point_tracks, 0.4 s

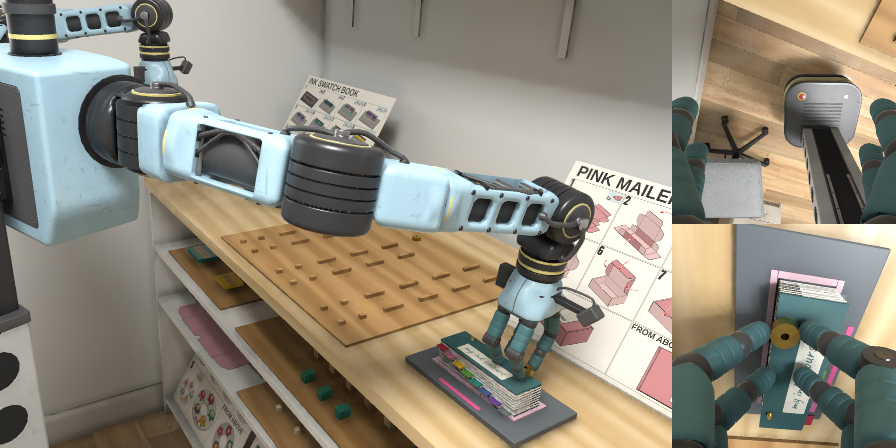R 244 183 856, -10 91 41, -75 20 -63, 18, tips 18 -17 132, 19 18 132, -19 14 130, -19 -15 130. L -374 -211 1334, -4 93 36, 79 25 -56, 112, tips 19 66 131, 19 -66 131, -19 -66 131, -19 66 131. Base. Camera 538, 4 -93 -36
0: (535.3, 280.8, 0.807)
1: (522.9, 352.9, 0.868)
2: (506.8, 362.4, 0.844)
3: (0.018, -0.017, 0.132)
4: (0.019, 0.018, 0.132)
5: (-0.019, 0.014, 0.130)
6: (-0.019, -0.015, 0.130)
10: (154.5, 65.3, 1.291)
11: (178.4, 128.4, 1.297)
12: (139.1, 118.3, 1.371)
13: (0.019, 0.066, 0.131)
14: (0.019, -0.066, 0.131)
15: (-0.019, -0.066, 0.131)
16: (-0.019, 0.066, 0.131)
base: (0.000, 0.000, 0.000)

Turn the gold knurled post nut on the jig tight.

0: (535.3, 281.0, 0.807)
1: (525.3, 351.7, 0.872)
2: (504.2, 364.1, 0.840)
3: (0.018, -0.023, 0.131)
4: (0.019, 0.024, 0.131)
5: (-0.019, 0.021, 0.131)
6: (-0.019, -0.021, 0.131)
10: (154.6, 65.3, 1.291)
11: (178.5, 128.4, 1.297)
12: (139.2, 118.4, 1.371)
